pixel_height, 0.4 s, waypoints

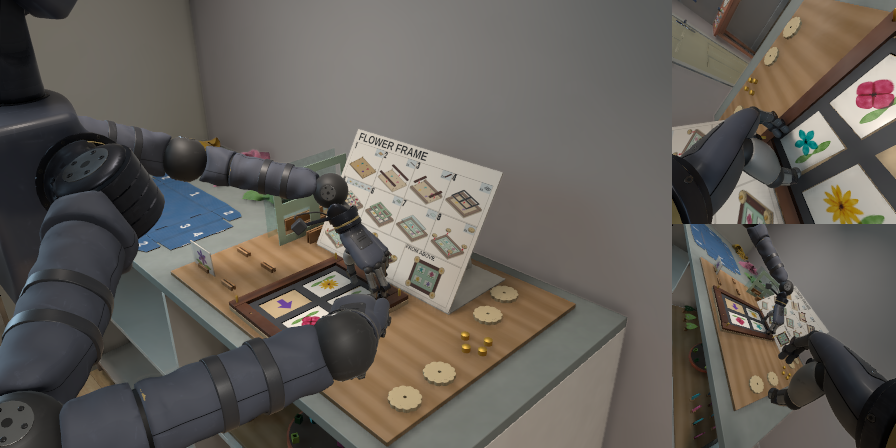R 7 541 691, 17 91 37, 0 -38 93, 48, tips 15 15 125, 23 78 126, 6 78 125, -10 40 66, -21 39 60. L 31 701 1105, 5 98 20, -62 -12 77, 59, tips 15 -10 124, 24 -83 125, 6 -84 125, -10 -41 66, -21 -39 59. Base. Camera 748, -2 44 90, 100 5 0

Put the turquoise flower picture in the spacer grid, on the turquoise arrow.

R358349206500500500500t500500500i500500500m500499500r500500500l500500500 L362286043499500500501t500500500i499497499m500500500r500500499l500500500 B500500500
